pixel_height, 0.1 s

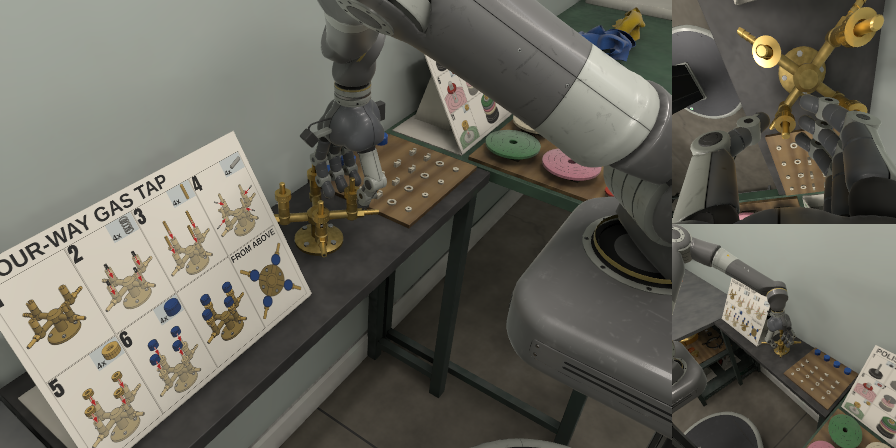R 27 614 902, 1 100 0, -59 0 81, 39, tips 0 -32 176, 30 29 178, 0 31 179, -30 29 178. Base. Camera 727, 0 61 79, 100 0 0

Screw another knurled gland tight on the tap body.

R351188113500488501501t500500500i500501500m500499499r500501500 B500500500
